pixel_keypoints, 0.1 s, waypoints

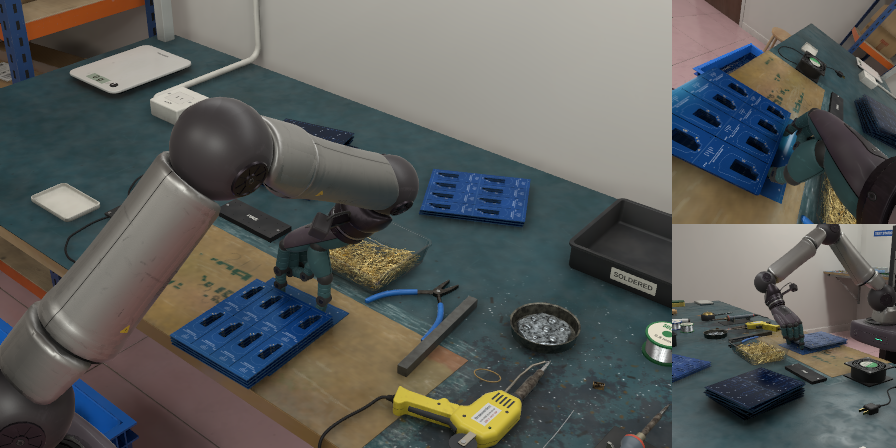R -49 104 1353, -9 91 42, -78 -32 53, 37, tips 15 13 126, 15 85 128, 7 44 70, -10 40 62, -21 40 56. Base. Camera 821, -1 -85 -53

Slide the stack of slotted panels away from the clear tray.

R471495501483622499448596502t500489499i500507499m500500496r500500496l500501498 B500500500
